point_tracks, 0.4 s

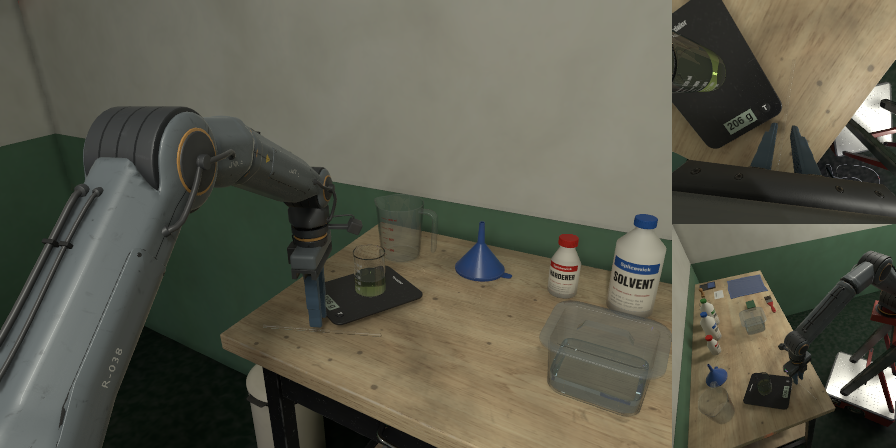R -36 185 1031, 6 92 39, -21 39 -89, 24. Camera 619, -6 -91 -40
0: (312.1, 261.8, 0.985)
1: (319.5, 309.0, 1.051)
2: (314.1, 321.2, 1.011)

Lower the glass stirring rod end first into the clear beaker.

0: (312.6, 263.1, 0.984)
1: (319.9, 310.1, 1.051)
2: (314.5, 322.4, 1.011)
